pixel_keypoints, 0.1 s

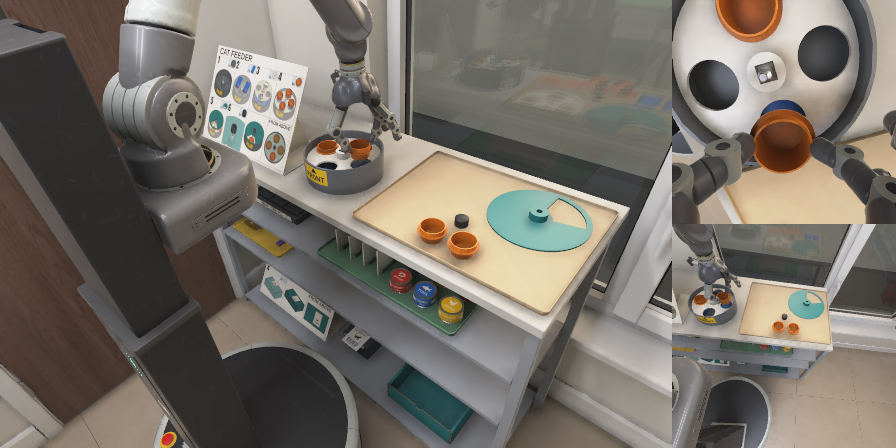R 59 -213 1087, 12 76 64, 89 -36 27, 48, tips 0 -38 176, 30 95 176, 0 34 178, -30 94 177. Base. Camera 649, -9 -77 -63

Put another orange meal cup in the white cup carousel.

R520318512514388513533379509t500509499i500500500m500485496r500500500 B500500500
